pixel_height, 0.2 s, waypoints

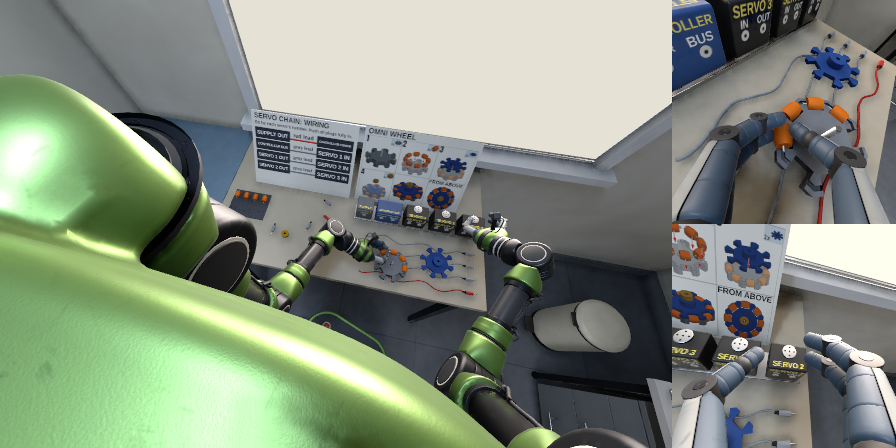R 475 742 380, 24 53 81, 95 -28 -10, 43, tips 0 -30 145, 12 29 147, -12 29 147. L 181 903 330, 77 61 20, 36 -15 -92, 8, tips 0 14 145, 12 -6 144, -12 -16 147. Base. Camera 939, 0 90 44, 100 0 0

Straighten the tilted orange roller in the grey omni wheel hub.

R480219197t500500500i500500500m500500500 L383251030505499492492t500493498i500500500m500511496 B500500500
